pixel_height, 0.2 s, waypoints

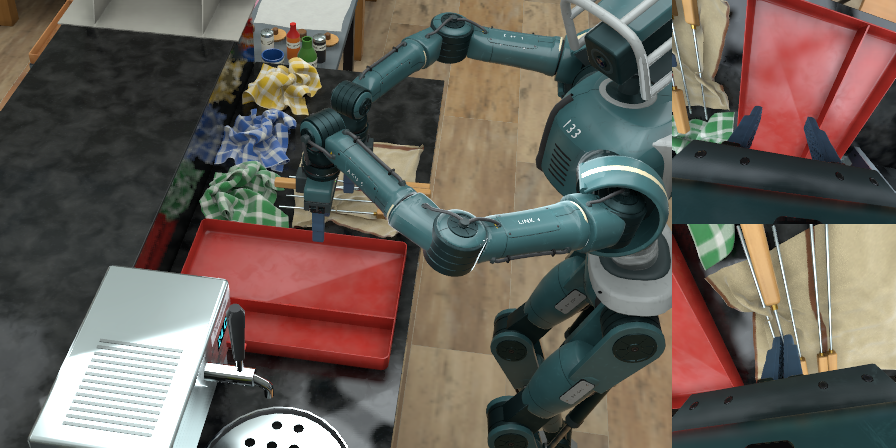R 40 1295 1549, 0 100 0, 11 0 99, 3. L -13 1216 1348, -1 100 0, -15 0 -99, 60. Base. Camera 1359, 1 67 74, 100 -1 0

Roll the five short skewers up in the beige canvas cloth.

R348185063500500500498 L320221144
